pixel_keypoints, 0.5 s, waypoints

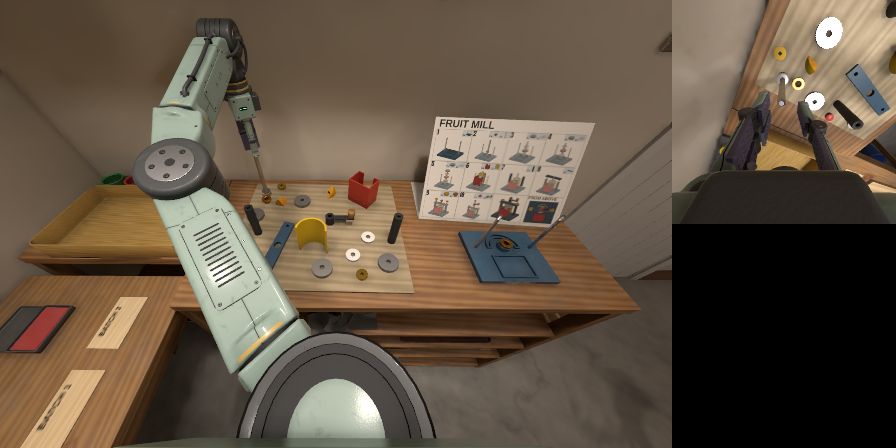R -244 -228 658, 0 66 75, 46 66 -59, 35. Base. Head 0 49. Camera 1338, 0 -66 -75

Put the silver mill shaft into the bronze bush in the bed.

R409341555417394547422407548
